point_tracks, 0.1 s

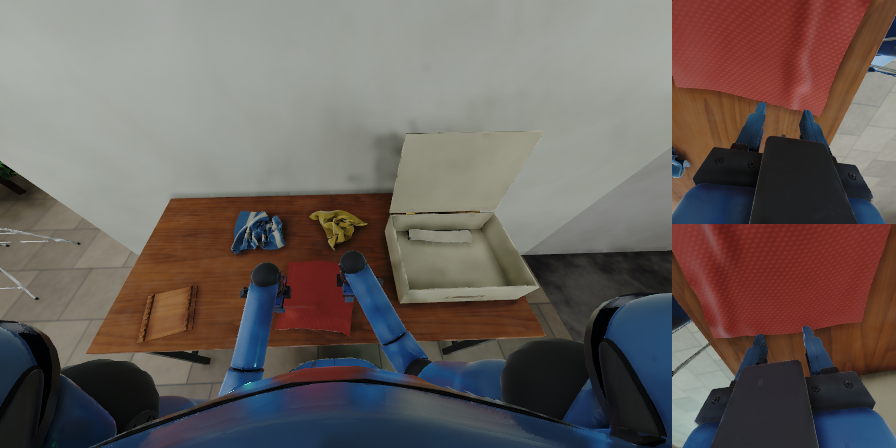R 48 246 821, 0 60 80, 4 -80 60, 52. L -191 275 794, 0 59 81, -2 81 -59, 50. Base. Camera 873, 0 -60 -80
0: (349.9, 276.9, 0.725)
1: (348.1, 300.1, 0.800)
2: (348.3, 280.7, 0.843)
10: (273.6, 288.3, 0.697)
11: (279.5, 310.7, 0.773)
12: (282.6, 290.7, 0.815)
base: (0.000, 0.000, 0.000)

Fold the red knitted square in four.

0: (349.9, 277.0, 0.725)
1: (348.1, 300.1, 0.800)
2: (348.3, 280.8, 0.843)
10: (276.9, 280.6, 0.715)
11: (282.1, 303.2, 0.791)
12: (285.5, 284.1, 0.833)
